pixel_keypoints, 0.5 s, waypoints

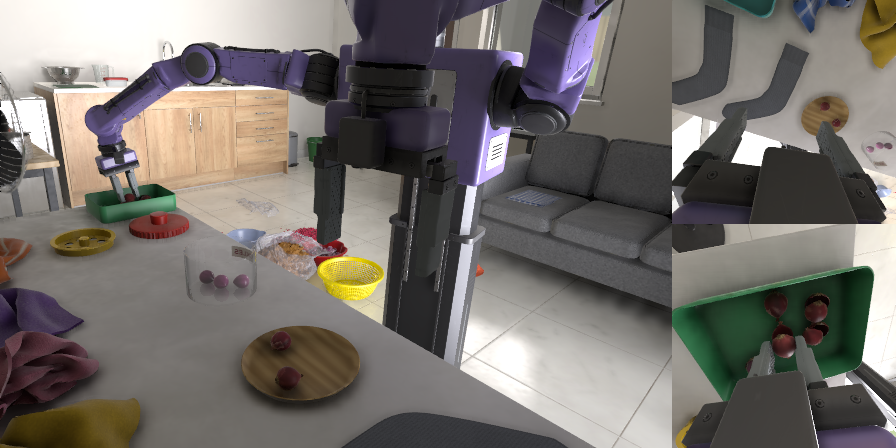R -590 -84 1306, 9 88 46, 73 -38 58, 31. L 36 17 418, -5 94 35, -81 -24 54, 94. Base. Camera 1234, 5 -94 -35

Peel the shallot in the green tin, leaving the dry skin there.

R281401506287463508301456504 L549326499 B500500500
